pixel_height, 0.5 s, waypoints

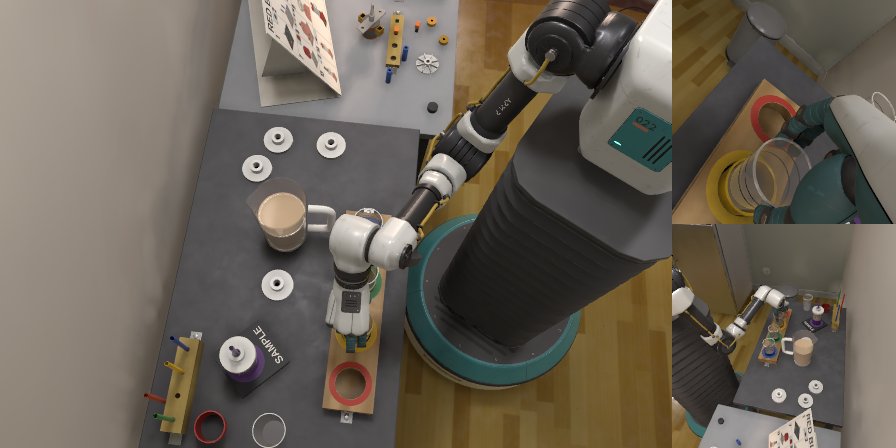R 40 1167 240, 1 100 1, -7 1 -100, 53, tips 15 13 125, 24 81 125, 6 80 125, -10 42 60, -22 41 54. Base. Camera 1275, 0 93 36, 100 0 0

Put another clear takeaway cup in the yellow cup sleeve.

R356323100500500500509t500494500i500506500m500506500r500500500l500500500 B500500500
